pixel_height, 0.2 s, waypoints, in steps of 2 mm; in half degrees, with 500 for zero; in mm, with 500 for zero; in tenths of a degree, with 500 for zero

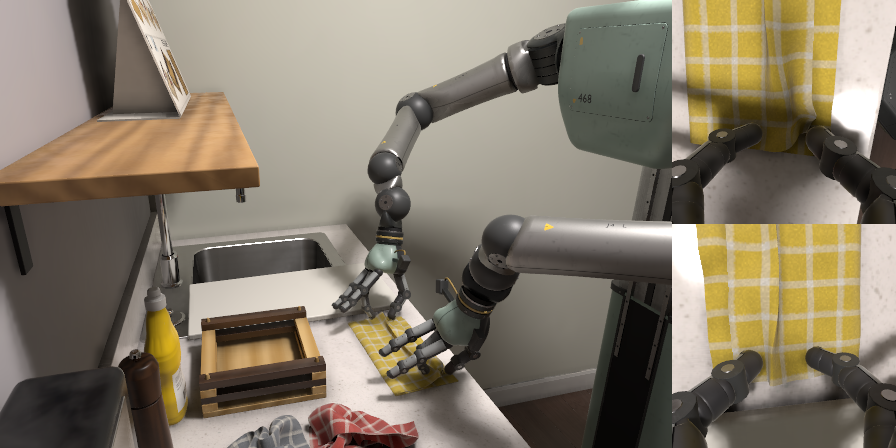R 93 528 921, -11 93 -34, -92 -22 -32, 30, tips 0 -24 145, 23 100 131, 0 23 147, -23 98 133. L 176 527 726, -27 94 21, 94 21 27, 30, tips 0 25 145, 23 -102 129, 0 -23 147, -23 -102 129. Base. Camera 1465, 0 33 94, 100 1 0

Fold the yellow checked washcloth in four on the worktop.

R382308472500500500501t500500500i500503497m500500500r500505495 L439363472500500500501t500500500i500500500m500500500r500500500 B500500500
